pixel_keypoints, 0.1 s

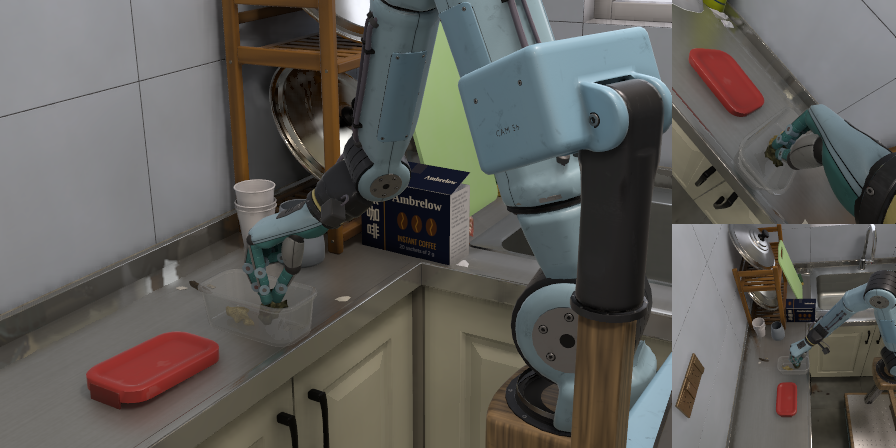R -91 93 1285, -14 91 38, -96 -22 16, 0, tips 11 39 125, 23 47 124, 5 52 126, -10 43 55, -22 42 51. Camera 582, -3 -94 -34

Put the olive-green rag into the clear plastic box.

R444497505441620505427615505t506519493i497492497m500490495r500500500l500500500
